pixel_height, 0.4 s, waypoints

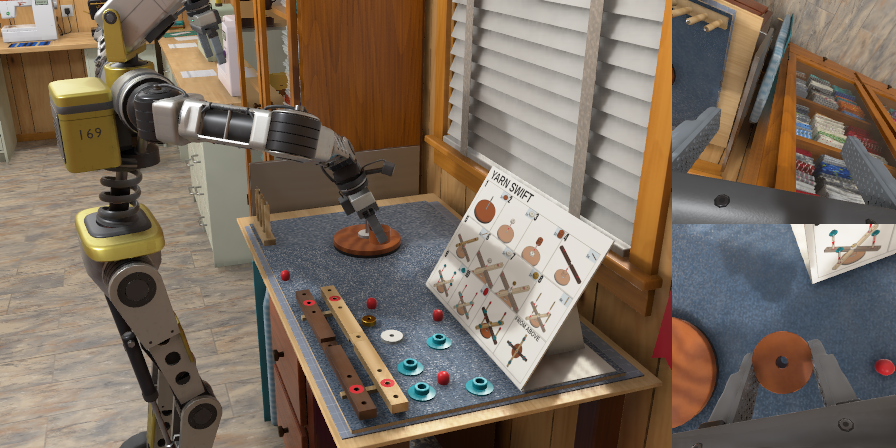R 80 652 1502, 42 91 7, 17 0 -99, 44. L -334 341 2002, 23 97 11, -43 0 90, 110. Base. Camera 778, -1 39 92, 100 2 0

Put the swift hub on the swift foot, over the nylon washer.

R354197152501493500490 L214055437 B500500500
